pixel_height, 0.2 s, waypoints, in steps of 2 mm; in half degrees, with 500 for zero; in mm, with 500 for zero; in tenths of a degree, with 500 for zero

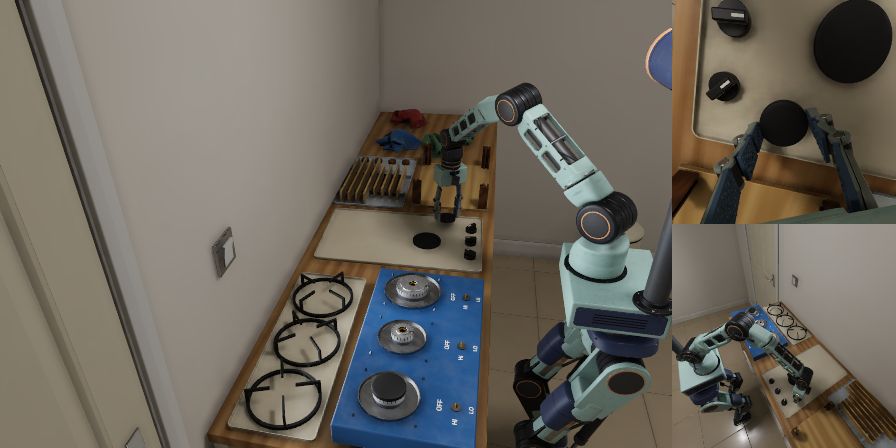R 337 978 1670, -1 100 0, -96 -1 -29, 58. Base. Camera 1886, -3 51 86, 100 5 0

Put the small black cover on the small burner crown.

R444212466500491500491 B500500500
